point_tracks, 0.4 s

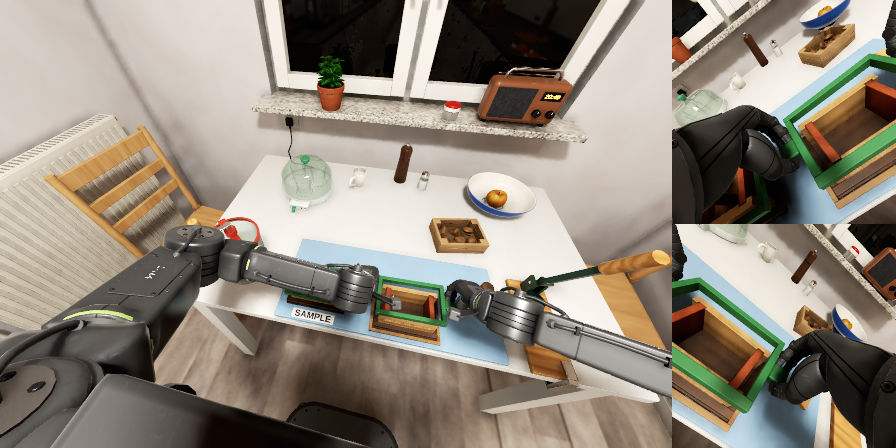R 283 199 593, -8 67 74, 18 -72 67, 19, tips 13 23 104, 20 55 105, 5 55 105, -9 36 47, -18 35 43. L 94 175 627, 16 70 69, -23 71 -66, 19, tips 13 -23 104, 20 -56 105, 5 -55 105, -9 -36 47, -18 -36 42. Base. Camera 691, 0 -66 -75
0: (475.3, 279.8, 0.504)
1: (451.7, 312.0, 0.580)
2: (449.4, 296.8, 0.606)
3: (0.013, 0.023, 0.104)
4: (0.020, 0.055, 0.105)
5: (0.005, 0.055, 0.105)
6: (-0.009, 0.036, 0.047)
7: (-0.018, 0.035, 0.043)
10: (368.1, 263.5, 0.543)
11: (370.1, 297.6, 0.614)
12: (372.1, 284.0, 0.640)
13: (0.013, -0.023, 0.104)
14: (0.020, -0.056, 0.105)
15: (0.005, -0.055, 0.105)
16: (-0.009, -0.036, 0.047)
17: (-0.018, -0.036, 0.042)
base: (0.000, 0.000, 0.000)

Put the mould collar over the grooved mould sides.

0: (474.2, 282.8, 0.510)
1: (450.5, 311.4, 0.590)
2: (449.0, 301.9, 0.606)
3: (0.014, 0.037, 0.100)
4: (0.019, 0.050, 0.104)
5: (0.005, 0.048, 0.103)
6: (-0.009, 0.035, 0.047)
10: (368.0, 266.9, 0.548)
11: (370.5, 297.6, 0.623)
12: (371.6, 289.2, 0.639)
13: (0.014, -0.037, 0.100)
14: (0.019, -0.049, 0.103)
15: (0.005, -0.049, 0.102)
